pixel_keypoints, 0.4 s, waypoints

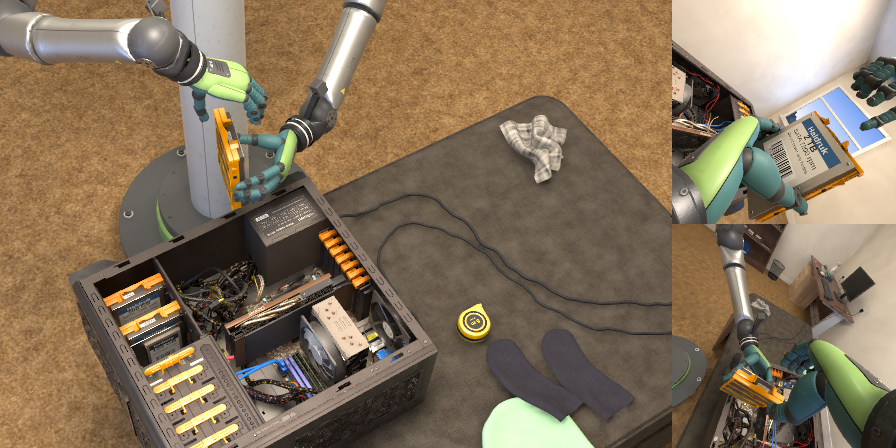R -179 -186 1633, -6 57 82, 96 -20 21, 60, tips 15 9 124, 21 84 126, 4 84 125, -12 85 122, -28 87 109. L -181 -108 1761, -93 12 -35, -30 -80 52, 96, tips 14 14 122, 20 -103 125, 3 -103 125, -13 -104 122, -29 -101 104. Camera 2211, 5 -57 -82

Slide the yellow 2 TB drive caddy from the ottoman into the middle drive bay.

R389289529371367528411357526t500508500i500496500m500497500r500496500l500496500 L458401498388374498402443499t502442500i500536502m500517501r501509502l500503502
